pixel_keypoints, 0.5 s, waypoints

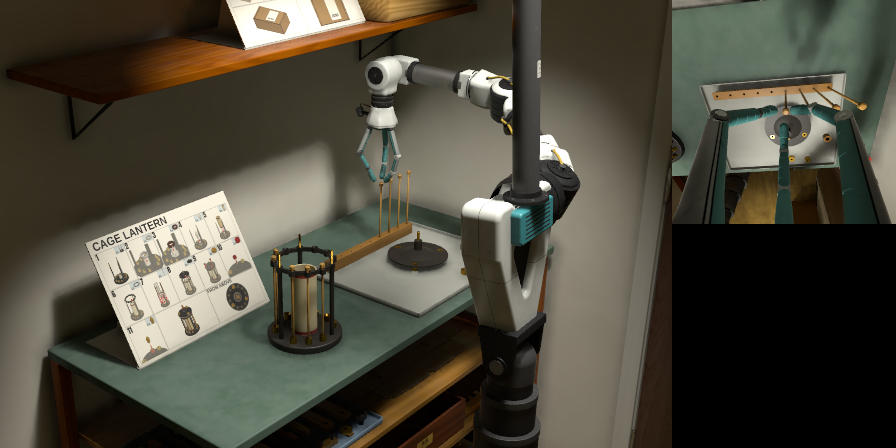R 123 -129 2629, 0 92 38, 97 -10 24, 24, tips 0 -18 199, 16 9 199, -16 9 199. Base. Camera 1108, 0 -92 -38

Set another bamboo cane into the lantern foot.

R544375503538438504550437503t500500500i500500500m500500500 B500500500
